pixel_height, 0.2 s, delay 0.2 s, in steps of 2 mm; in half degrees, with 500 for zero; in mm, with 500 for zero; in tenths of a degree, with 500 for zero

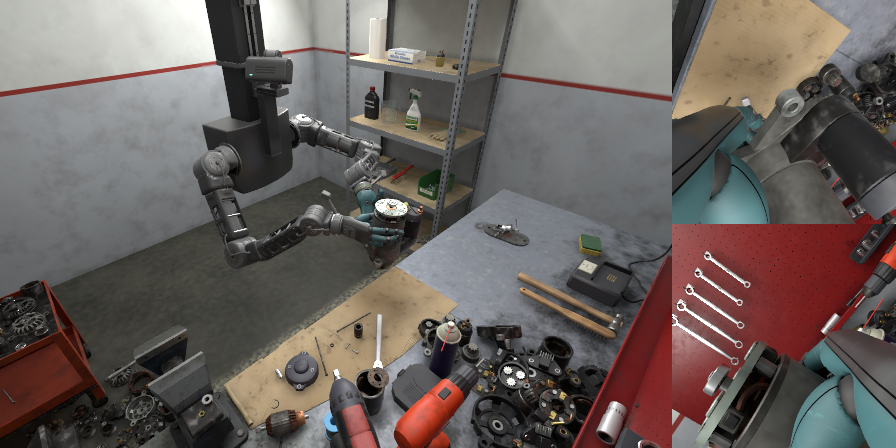R 143 557 830, 94 1 35, 35 3 -94, 87, tips 12 -2 125, 18 106 124, 3 95 126, -13 97 122. L 134 587 890, 26 -25 -93, -4 -97 25, 96, tips 15 36 106, 21 -127 109, 4 -127 110, -13 -131 104. Base. Camera 1768, -1 56 83, 100 2 0

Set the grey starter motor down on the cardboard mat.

R388237577498500498485t504535500i502477506m502487499r501495500 L383234563496500497500t500500500i501516508m501508503r500500500 B500500500
